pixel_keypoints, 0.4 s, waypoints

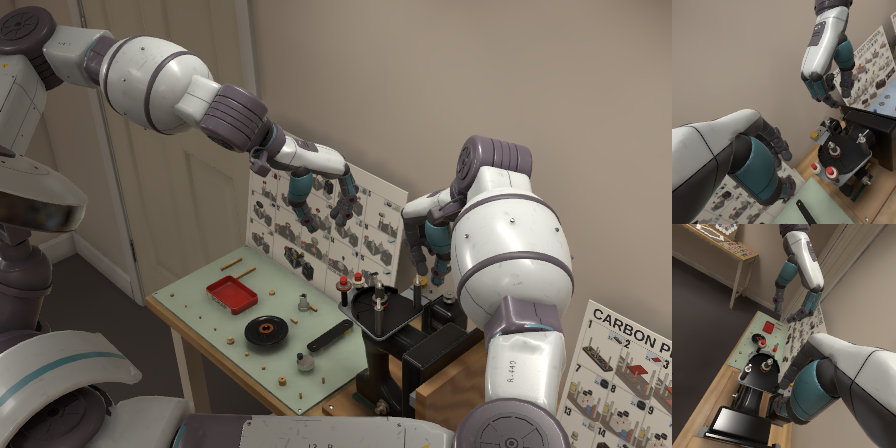R 150 73 1349, 7 85 52, -53 -41 74, 4, tips 22 40 153, 24 76 155, 8 54 93. L -17 -10 1442, 11 80 59, -91 32 -26, 26, tips 21 -33 153, 33 -79 154, 9 -80 154. Base. Camera 1948, -4 -83 -56

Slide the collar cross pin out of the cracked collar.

R564457536569556536560543538t500500500i499500500m500500500 L467380515461475512484467510t500498500i500500500m500500500 B500500500
